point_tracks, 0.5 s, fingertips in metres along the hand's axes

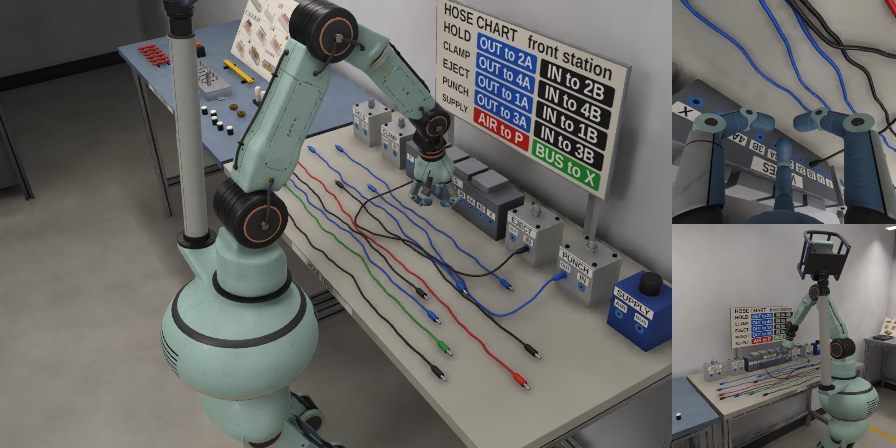R 245 -54 1694, 17 70 69, -69 -42 60, 24, tips 0 -20 133, 18 10 133, -17 10 133. Base. Camera 1004, -7 -83 -56
0: (432.6, 162.9, 1.612)
1: (443.4, 204.4, 1.681)
2: (429.4, 197.2, 1.707)
3 thumb: (0.000, -0.020, 0.133)
4 index: (0.018, 0.010, 0.133)
5 middle: (-0.017, 0.010, 0.133)
base: (0.000, 0.000, 0.000)

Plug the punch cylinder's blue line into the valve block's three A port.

0: (402.5, 142.9, 1.699)
1: (410.9, 183.9, 1.769)
2: (396.9, 177.6, 1.793)
4 index: (0.017, 0.010, 0.133)
5 middle: (-0.018, 0.010, 0.132)
